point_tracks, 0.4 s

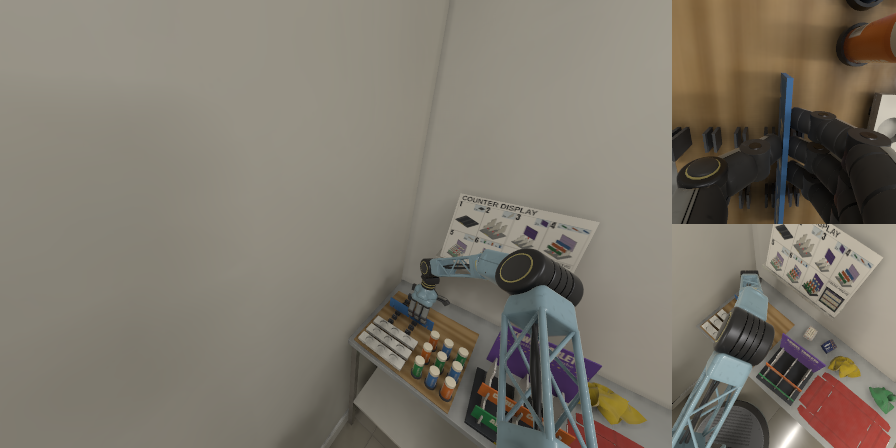R 405 441 1082, -5 91 41, -69 26 -67, 0, tips 0 -12 175, 30 10 178, 0 10 178, -30 10 178. Base. Camera 953, 0 -89 -46
0: (424.2, 294.9, 1.033)
1: (419.7, 313.1, 1.089)
2: (417.9, 315.4, 1.075)
3: (0.000, -0.012, 0.175)
4: (0.030, 0.010, 0.178)
5: (0.000, 0.010, 0.178)
6: (-0.030, 0.010, 0.178)
base: (0.000, 0.000, 0.000)

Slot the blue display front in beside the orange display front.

0: (429.5, 286.9, 0.986)
1: (424.6, 306.5, 1.041)
2: (422.0, 308.2, 1.030)
3: (0.000, 0.009, 0.163)
4: (0.030, -0.002, 0.172)
5: (0.000, -0.003, 0.172)
6: (-0.030, -0.003, 0.172)
